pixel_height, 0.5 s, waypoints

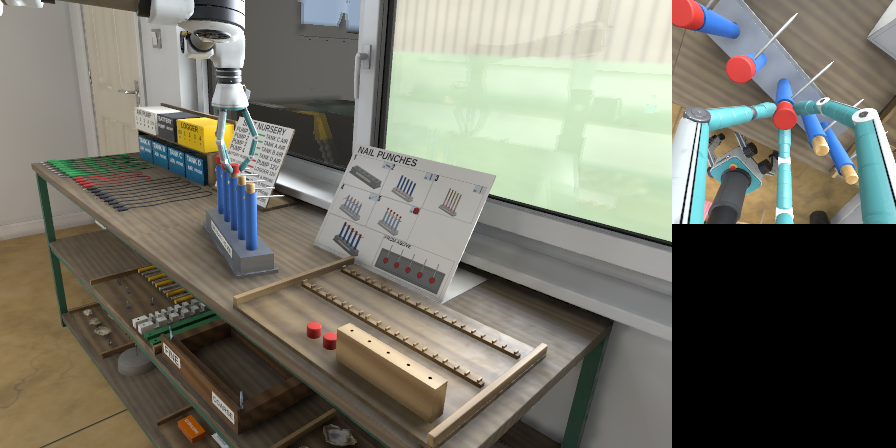R -245 292 1194, 2 100 0, 68 -1 -73, 20, tips 0 -16 198, 15 9 199, -14 9 199. Base. Camera 509, 1 34 94, 100 -4 0

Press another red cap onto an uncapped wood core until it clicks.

R232172202500500500485t500520493i470483486m531482485 B500500500
